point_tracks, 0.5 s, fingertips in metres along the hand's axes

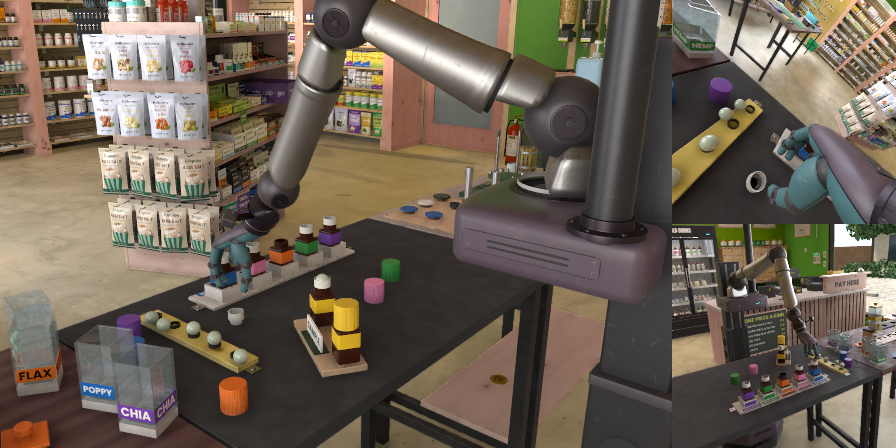R -205 116 1288, 0 95 30, -82 -17 55, 44, tips 15 17 124, 24 76 126, 7 76 125, -10 41 65, -22 39 59. Base. Camera 582, 0 -95 -30
0: (228.7, 223.8, 1.253)
1: (243.4, 285.1, 1.271)
2: (220.1, 277.9, 1.306)
3 thumb: (0.015, 0.017, 0.124)
4 index: (0.024, 0.076, 0.126)
5 middle: (0.007, 0.076, 0.125)
6 ring: (-0.010, 0.041, 0.065)
7 little: (-0.022, 0.039, 0.059)
base: (0.000, 0.000, 0.000)

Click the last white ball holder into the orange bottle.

0: (231.5, 240.1, 1.245)
1: (246.3, 301.5, 1.264)
2: (222.6, 293.6, 1.299)
4 index: (0.024, 0.077, 0.126)
5 middle: (0.007, 0.077, 0.125)
6 ring: (-0.010, 0.041, 0.066)
7 little: (-0.021, 0.039, 0.059)
